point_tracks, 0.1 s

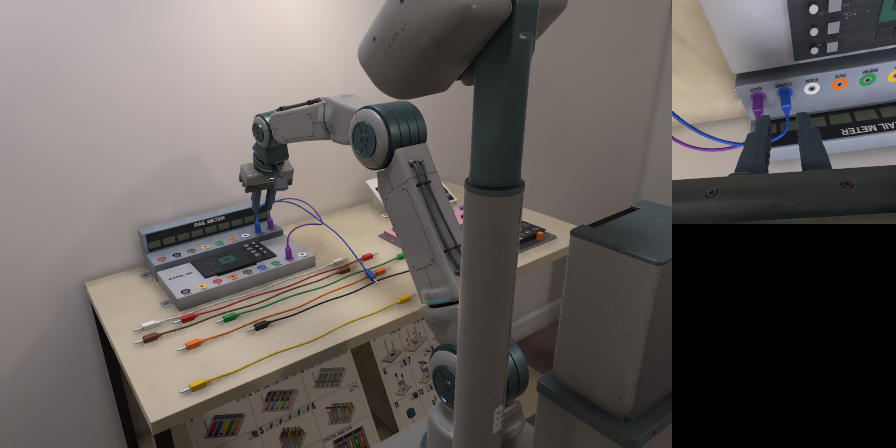R -173 -43 1280, -20 69 70, -87 20 -45, 22. Base. Camera 570, -5 -92 -39
0: (266.9, 165.7, 1.196)
1: (269.3, 203.1, 1.289)
2: (252.7, 206.3, 1.270)
base: (0.000, 0.000, 0.000)

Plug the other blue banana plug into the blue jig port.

0: (275.5, 150.8, 1.182)
1: (280.7, 194.4, 1.264)
2: (263.4, 196.8, 1.247)
